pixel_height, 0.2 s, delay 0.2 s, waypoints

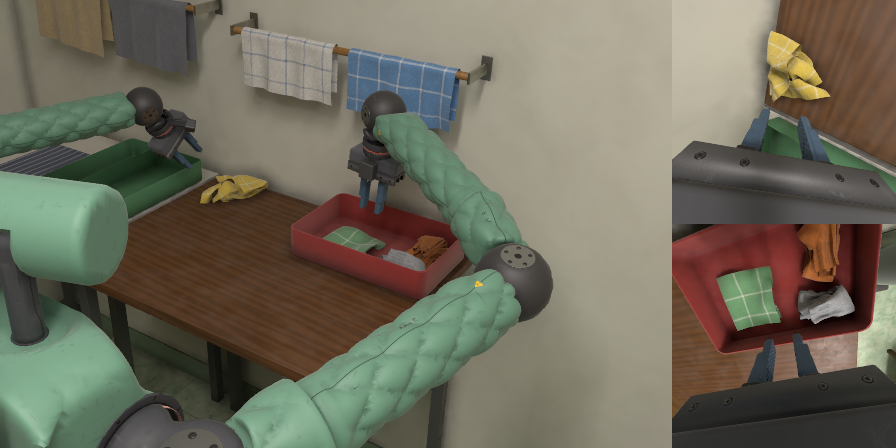R 87 742 1434, -8 100 5, 83 9 -56, 26. L -347 783 1763, 39 79 47, -45 61 -65, 40. Camera 903, 1 48 88, 100 -2 0

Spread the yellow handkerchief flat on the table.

R371203161 L193157108508515501500
